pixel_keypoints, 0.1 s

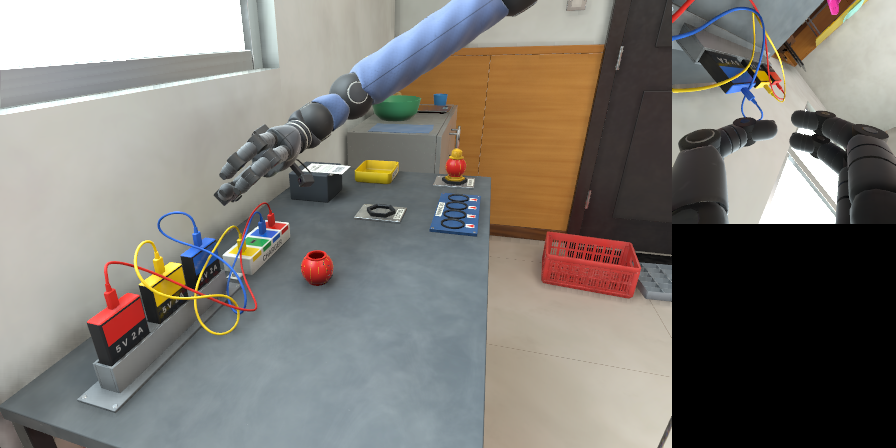R -169 -56 653, -48 55 -69, 55 -42 -72, 15, tips 0 -19 158, 15 18 160, -15 18 160. Base. Camera 397, -3 -91 -40

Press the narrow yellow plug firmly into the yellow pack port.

R458393445400453469406435455t500500500i500500500m500500500 B500500500
